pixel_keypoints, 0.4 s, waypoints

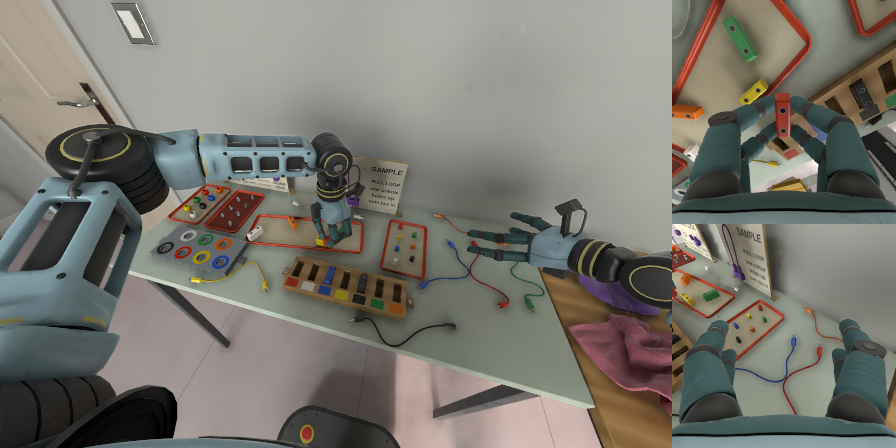R 351 19 490, -37 -24 90, 91 -29 29, 112, tips 19 -66 131, 19 66 131, -19 66 131, -19 -66 131. L -10 31 569, 0 70 71, 58 58 -57, 10, tips 19 12 131, 19 -15 131, -19 -14 131, -19 13 131. Base. Camera 514, 0 -70 -71

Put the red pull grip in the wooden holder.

R729540500637525500678498500t500500500i500500500m500500500r500500500 L469475462478532477471528458t500490495i500517492m500515493r500485493
